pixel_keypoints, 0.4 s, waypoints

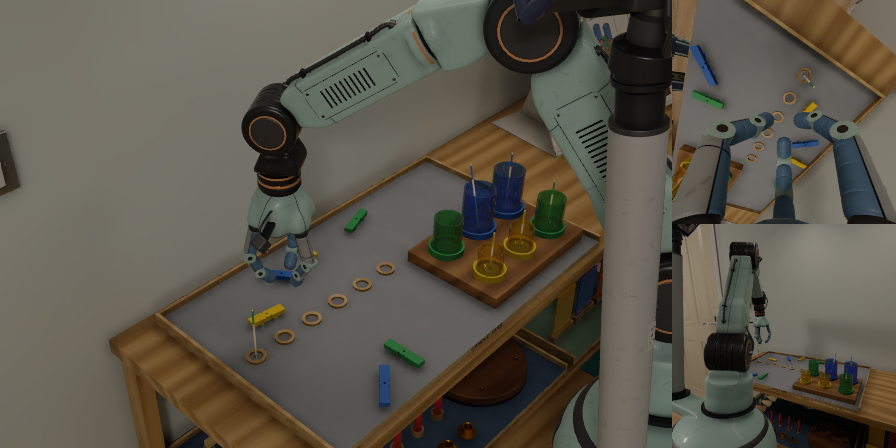R -74 68 1255, 2 81 59, -71 -40 57, 28, tips 0 -22 147, 19 11 147, -19 11 146. Base. Camera 948, -1 -81 -58

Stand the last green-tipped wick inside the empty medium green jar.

R409503497427615496404591498t500499500i500500500m499501500 B500500500
